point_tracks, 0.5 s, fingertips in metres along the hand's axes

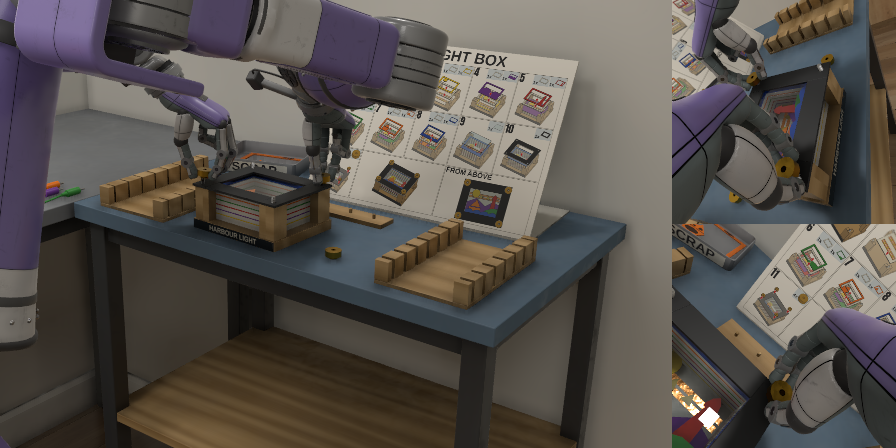R -21 -78 1442, -3 94 33, 38 -30 88, 16, tips 16 30 124, 25 62 125, 7 62 125, -10 43 56. L -205 -84 1437, -2 94 35, -100 -3 2, 16, tips 17 -29 124, 24 -60 126, 7 -61 125, -10 -43 56. Base. Camera 503, 2 -94 -34
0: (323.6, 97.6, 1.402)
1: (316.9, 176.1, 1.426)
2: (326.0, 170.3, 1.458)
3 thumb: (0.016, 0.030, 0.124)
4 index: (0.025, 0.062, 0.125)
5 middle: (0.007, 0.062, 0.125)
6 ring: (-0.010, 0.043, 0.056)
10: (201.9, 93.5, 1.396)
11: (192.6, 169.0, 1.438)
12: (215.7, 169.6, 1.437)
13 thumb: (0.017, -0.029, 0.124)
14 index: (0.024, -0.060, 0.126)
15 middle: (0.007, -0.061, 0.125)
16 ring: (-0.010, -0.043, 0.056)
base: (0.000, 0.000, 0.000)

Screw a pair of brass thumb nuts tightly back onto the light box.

0: (324.1, 98.2, 1.404)
1: (315.8, 174.1, 1.440)
2: (329.2, 173.5, 1.446)
3 thumb: (0.017, 0.042, 0.121)
4 index: (0.023, 0.055, 0.123)
5 middle: (0.006, 0.056, 0.123)
10: (201.5, 95.6, 1.399)
11: (200.7, 169.6, 1.447)
12: (206.7, 172.8, 1.432)
13 thumb: (0.014, -0.041, 0.121)
14 index: (0.023, -0.056, 0.124)
15 middle: (0.006, -0.056, 0.123)
